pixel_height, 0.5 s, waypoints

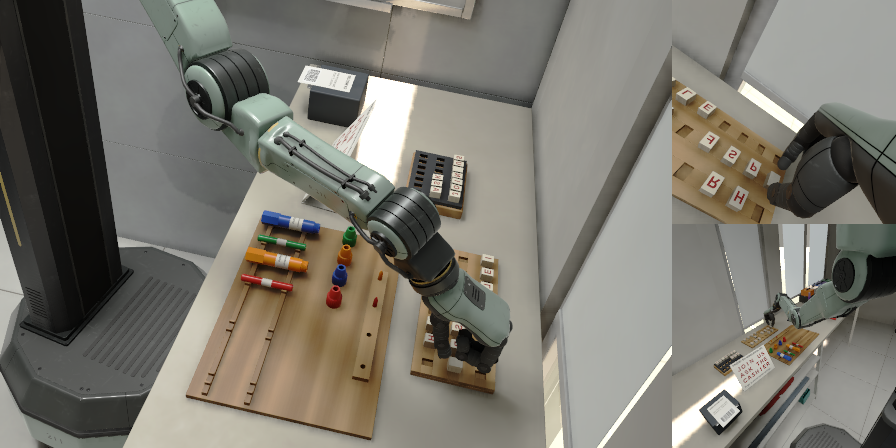R 265 754 583, 0 100 0, 97 0 -24, 10, tips 19 36 149, 21 76 150, 8 52 89, -13 48 79. Base. Camera 805, 8 67 74, 99 -11 0

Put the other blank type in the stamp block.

R456357036500500500499t500500500i500499499m500500500r500501499 B500500500
